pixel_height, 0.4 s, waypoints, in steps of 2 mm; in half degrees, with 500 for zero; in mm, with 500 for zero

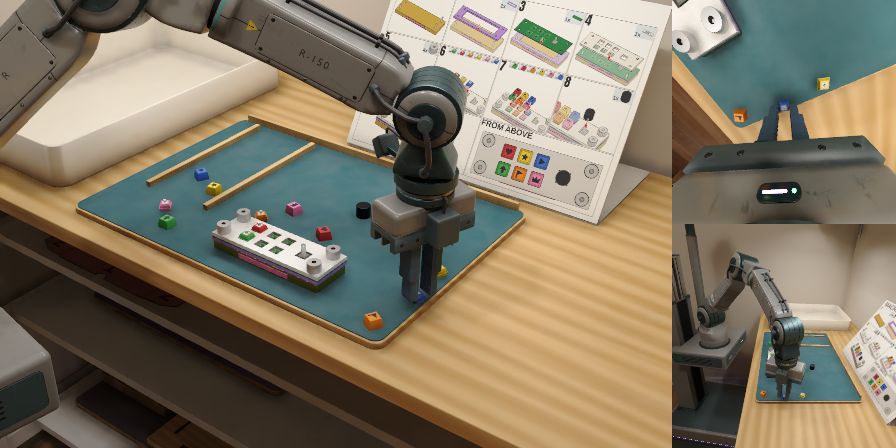R 94 613 880, -1 100 0, 84 1 54, 16. Camera 1428, 0 52 86, 100 0 0

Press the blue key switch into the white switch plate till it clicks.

R418283408500500500484
